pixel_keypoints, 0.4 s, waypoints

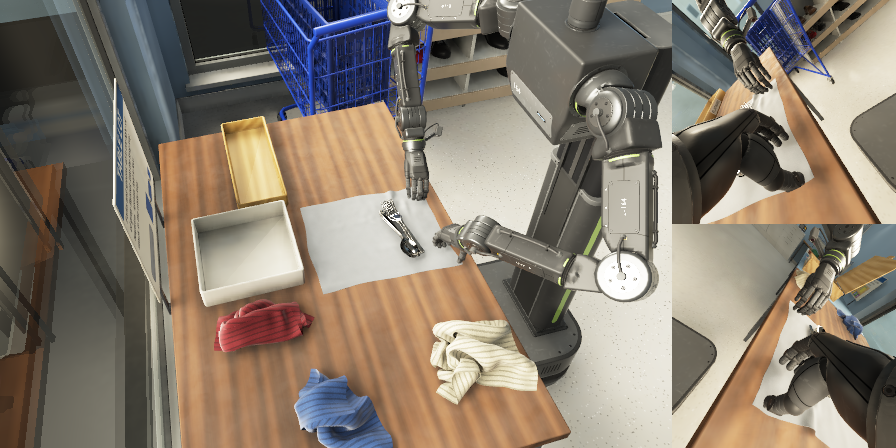R 234 -96 1548, 3 70 71, 11 71 -70, 46, tips 12 10 104, 18 69 105, 3 69 105, -10 69 102, -23 70 92. L 298 68 1394, 2 65 76, 38 70 -61, 46, tips 12 -10 104, 18 -69 105, 3 -68 105, -11 -69 102, -23 -70 91. Base. Camera 1906, -3 -67 -74

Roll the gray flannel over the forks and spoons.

R585404505579440505584464506t500500500i500500500m500499500r500500500l500500500 L622497507621556508609531505t500500500i500500500m500499500r500500500l500500500 B500500500
